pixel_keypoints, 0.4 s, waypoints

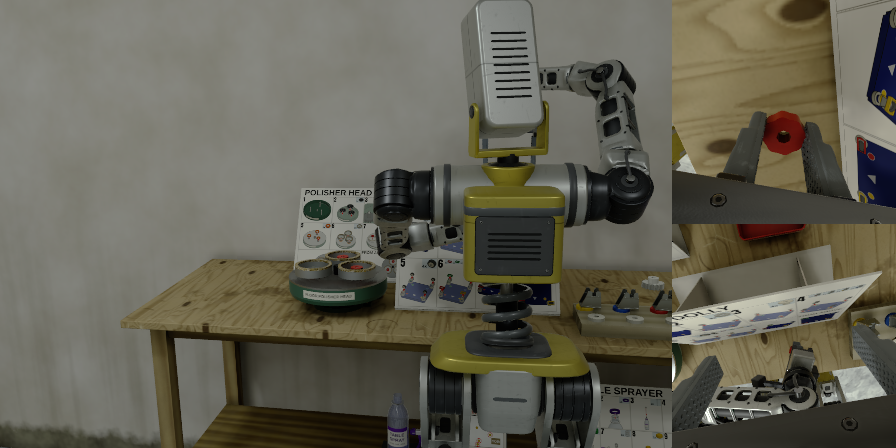R 455 -167 1708, 3 98 22, 99 1 -17, 110. L 425 189 1610, 2 98 21, 58 -18 80, 31. Base. Camera 594, -3 -98 -21

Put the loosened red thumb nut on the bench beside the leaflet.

R672335500 L697563493697631485694634502
